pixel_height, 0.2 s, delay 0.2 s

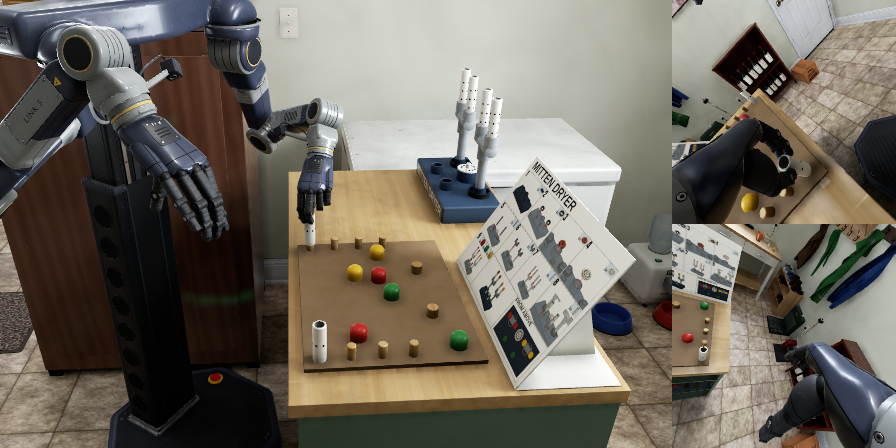R -201 386 732, 0 100 0, 86 0 -52, 96, tips 15 -12 123, 21 106 124, 4 106 125, -13 107 122, -28 104 102. L -57 654 1237, 0 100 0, 18 0 98, 17, tips 15 -29 124, 24 -61 125, 7 -63 125, -10 -40 59, -21 -40 54. Base. Camera 756, 0 48 88, 100 -1 0

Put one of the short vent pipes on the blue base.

R186213370 L309207122500500500485t501488497i499505499m499505498r500499497l500499497 B500500500
